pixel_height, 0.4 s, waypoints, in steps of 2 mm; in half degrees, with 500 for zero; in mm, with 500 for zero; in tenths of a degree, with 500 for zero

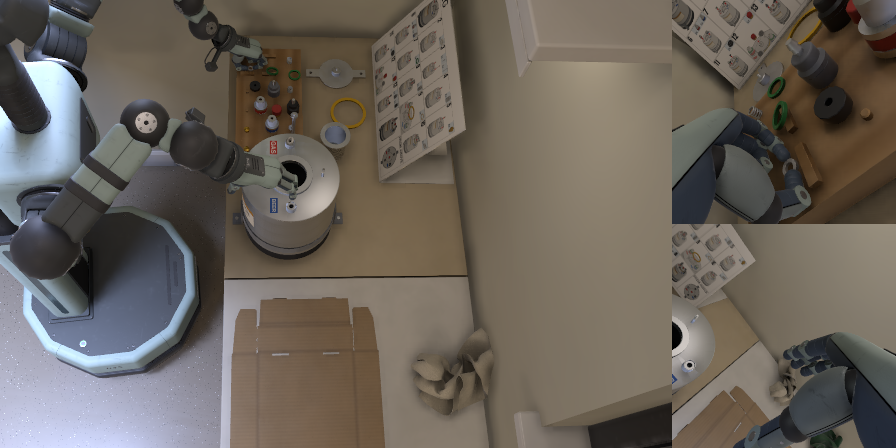R -34 1036 516, 0 100 0, 99 0 14, 81, tips 13 -10 103, 18 89 104, 3 90 105, -11 90 102. L -89 1470 1073, 6 100 1, -98 6 -17, 5, tips 14 -25 90, 15 -50 91, 5 -37 58, -8 -34 51. Base. Camera 2264, 8 91 40, 100 -9 0

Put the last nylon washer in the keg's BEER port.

R260186614 L250067399500496499495t501496498i501504499m500500498r500499497 B500500500
